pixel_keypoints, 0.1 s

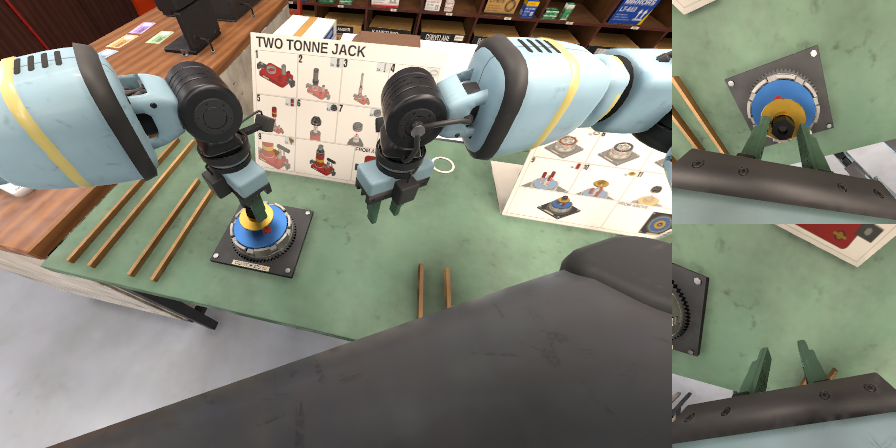R 91 -23 471, 0 56 83, 92 -32 22, 38. L -158 -31 469, 0 55 84, 72 58 -38, 38. Base. Camera 480, 0 -55 -83

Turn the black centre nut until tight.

R559410501 L394403500431481514403469487 B500500500
